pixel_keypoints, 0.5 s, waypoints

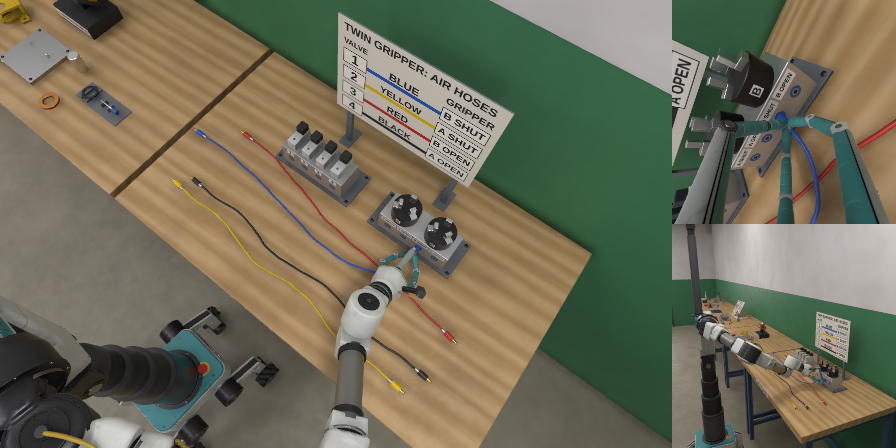R 201 77 1120, 50 -37 78, -36 73 58, 6, tips 0 -3 196, 9 9 199, -8 10 200. Camera 1998, 1 -38 -92

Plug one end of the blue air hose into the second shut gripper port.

R557575503577540504573547500t500504498i483486492m519484492
